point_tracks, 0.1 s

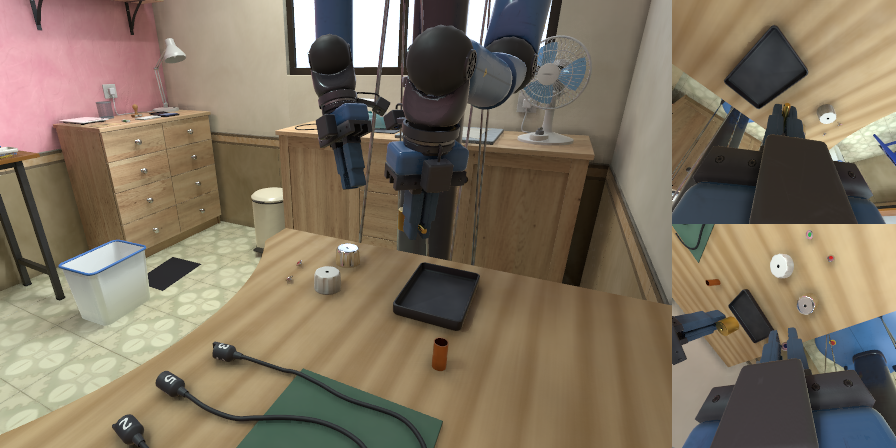R 30 -75 703, 18 98 -4, -56 14 82, 13. L 116 5 576, -2 86 51, -98 9 -18, 8. Camera 348, -2 -93 -38
0: (339.7, 113.2, 0.708)
1: (358.1, 177.7, 0.689)
2: (346.7, 182.0, 0.717)
10: (426.9, 146.3, 0.514)
11: (406.5, 227.3, 0.573)
12: (424.9, 225.5, 0.578)

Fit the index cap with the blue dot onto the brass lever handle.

0: (345.0, 114.1, 0.703)
1: (370.2, 174.5, 0.671)
2: (355.1, 181.5, 0.689)
10: (427.0, 146.3, 0.514)
11: (409.2, 227.0, 0.574)
12: (422.5, 225.7, 0.578)
